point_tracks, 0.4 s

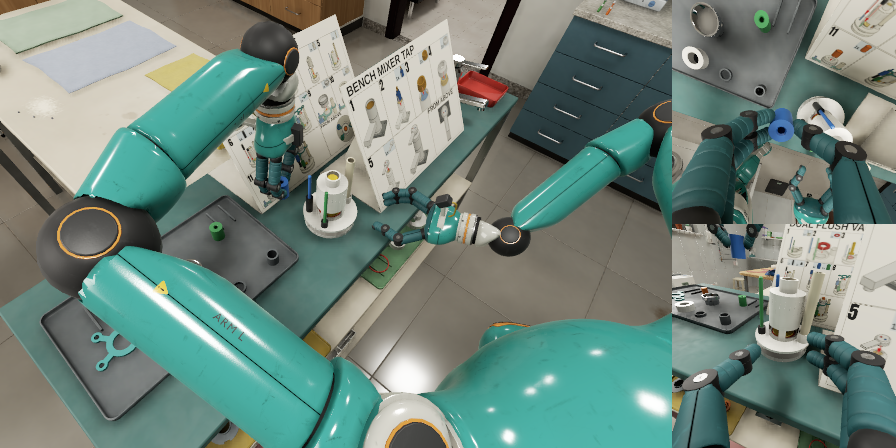R 102 -23 745, -91 -20 37, 36 -82 45, 50, tips 0 -34 146, 12 33 147, -12 33 146. L -98 -75 643, -6 60 80, 35 -74 58, 18, tips 0 17 145, 12 -18 147, -12 -18 146. Base. Camera 666, 6 -59 -80
0: (443.6, 223.4, 0.700)
1: (379.3, 225.8, 0.729)
2: (389.5, 198.4, 0.760)
3: (0.000, -0.034, 0.146)
4: (0.012, 0.033, 0.147)
5: (-0.012, 0.033, 0.146)
10: (275.4, 126.1, 0.547)
11: (284.8, 173.9, 0.654)
12: (275.5, 188.0, 0.632)
13: (0.000, 0.017, 0.145)
14: (0.012, -0.018, 0.147)
15: (-0.012, -0.018, 0.146)
base: (0.000, 0.000, 0.000)

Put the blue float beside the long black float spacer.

0: (443.7, 223.4, 0.700)
1: (379.3, 225.9, 0.729)
2: (389.6, 198.4, 0.761)
3: (0.000, -0.034, 0.145)
10: (308.1, 99.7, 0.581)
11: (309.8, 151.2, 0.684)
12: (306.2, 158.9, 0.671)
13: (0.000, 0.006, 0.141)
14: (0.012, -0.008, 0.144)
15: (-0.012, -0.010, 0.144)
